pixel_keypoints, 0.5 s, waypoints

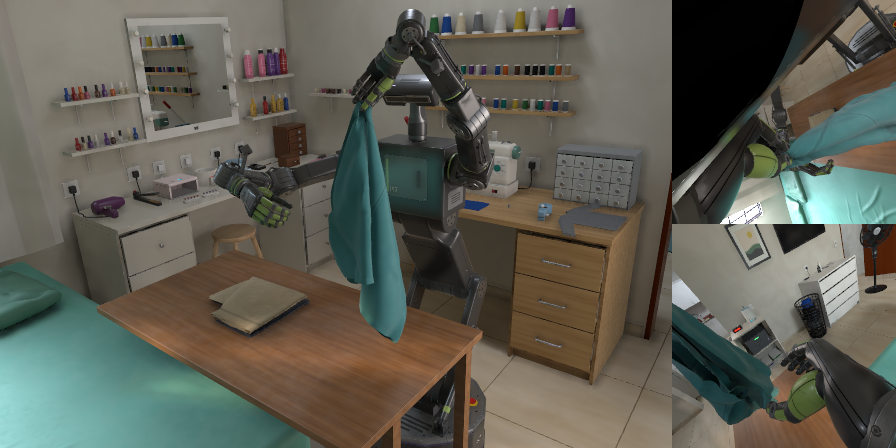R -138 -40 1466, 91 40 12, -2 34 -94, 58, tips 15 10 125, 21 83 125, 4 83 125, -13 83 122, -28 85 110. L 72 -295 1333, -62 77 13, -10 8 -99, 0, tips 15 -45 124, 22 -53 126, 3 -48 124, -12 -46 122, -28 -49 109. Base. Camera 1644, -5 -94 -34

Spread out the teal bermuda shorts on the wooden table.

R421452511461473506459483517t500509499i500491500m500492500r500491500l500492500 L557267500527323500527325500t507457471i496529485m502511494l500500500 B500500500
